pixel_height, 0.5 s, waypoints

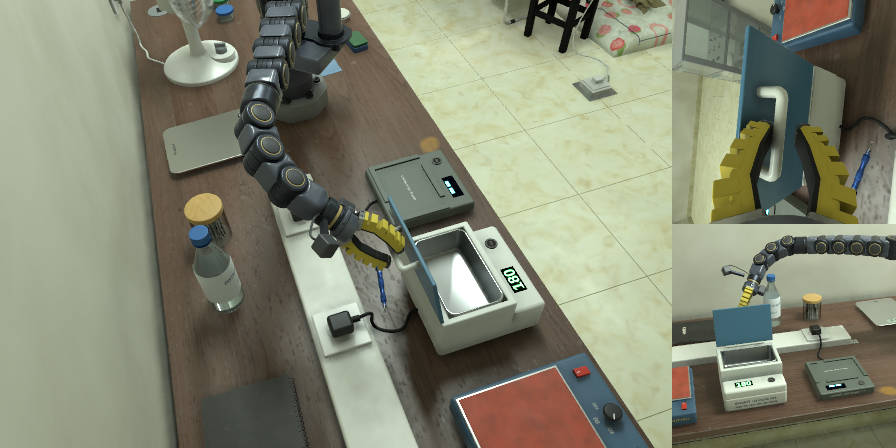R 22 645 484, 78 56 -27, -61 77 -19, 19. Camera 854, -6 76 64, 100 8 0

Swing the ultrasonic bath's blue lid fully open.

R368238226500501506498
